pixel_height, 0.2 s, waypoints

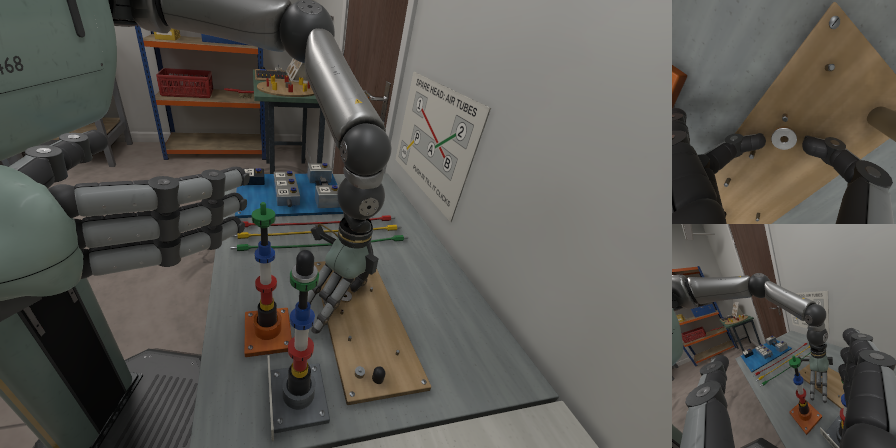R -140 130 249, 38 7 92, 91 12 -39, 126, tips 0 -75 145, 23 74 147, 0 74 147, -23 74 147. L 63 488 465, -1 100 0, 69 0 73, 37, tips 0 28 129, 23 -102 129, 0 -27 131, -23 -103 129. Base. Camera 503, 5 56 83, 100 -9 0

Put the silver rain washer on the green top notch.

R153172372500500500500 L344296013500500500499t500500500i500500500m500500500r500500500 B500500500
